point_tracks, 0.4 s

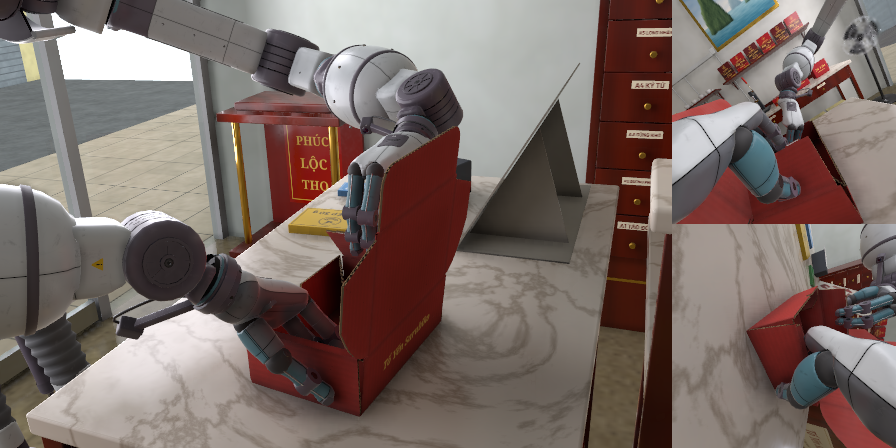R -12 186 777, 60 80 -4, 42 -28 86, 3, tips 21 47 153, 29 73 153, 7 69 151. L 42 26 914, -15 99 -2, 42 8 90, 35, tips 22 -14 153, 30 -69 154, 6 -69 154. Base. Camera 482, -6 -93 -36
0: (262.6, 300.3, 0.781)
1: (319.9, 388.1, 0.767)
2: (328.6, 378.4, 0.787)
3: (0.021, 0.047, 0.153)
4: (0.029, 0.073, 0.153)
5: (0.007, 0.069, 0.151)
10: (378.3, 155.4, 0.917)
11: (373.1, 243.2, 0.939)
12: (357.8, 240.9, 0.889)
13: (0.022, -0.014, 0.153)
14: (0.030, -0.069, 0.154)
15: (0.006, -0.069, 0.154)
base: (0.000, 0.000, 0.000)

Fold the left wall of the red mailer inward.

0: (263.7, 298.2, 0.784)
1: (321.9, 384.6, 0.772)
2: (329.2, 376.3, 0.789)
3: (0.018, 0.075, 0.141)
4: (0.029, 0.064, 0.150)
5: (0.007, 0.057, 0.144)
10: (373.3, 166.3, 0.905)
11: (373.6, 250.7, 0.941)
12: (364.1, 255.0, 0.912)
13: (0.022, -0.030, 0.152)
14: (0.030, -0.063, 0.153)
15: (0.006, -0.065, 0.153)
base: (0.000, 0.000, -0.001)
